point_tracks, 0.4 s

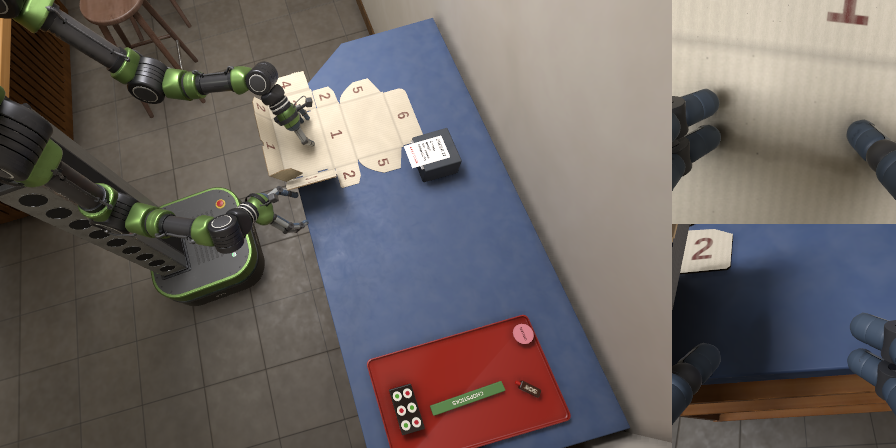R -109 -41 1159, 80 -1 60, 27 90 -35, 76, tips 0 -47 146, 12 46 147, -12 46 147. L -93 -300 1312, 41 18 89, 28 91 -31, 75, tips 0 47 145, 12 -46 147, -12 -46 146. Base. Camera 1137, -9 -34 -93
0: (257.9, 207.9, 1.087)
1: (292.5, 193.8, 1.176)
2: (300.5, 223.9, 1.142)
3: (0.000, -0.047, 0.146)
4: (0.012, 0.046, 0.147)
5: (-0.012, 0.046, 0.147)
10: (286.8, 113.9, 1.205)
11: (310.1, 142.0, 1.297)
12: (302.3, 117.2, 1.327)
13: (0.000, 0.047, 0.145)
14: (0.012, -0.046, 0.147)
15: (-0.012, -0.046, 0.146)
base: (0.000, 0.000, 0.000)

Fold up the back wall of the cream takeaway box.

0: (254.7, 188.7, 1.062)
1: (282.5, 171.2, 1.161)
2: (295.5, 201.2, 1.141)
3: (0.000, -0.048, 0.146)
10: (287.7, 117.6, 1.221)
11: (310.6, 146.7, 1.314)
12: (301.8, 118.3, 1.346)
13: (0.000, 0.057, 0.145)
15: (-0.012, -0.052, 0.147)
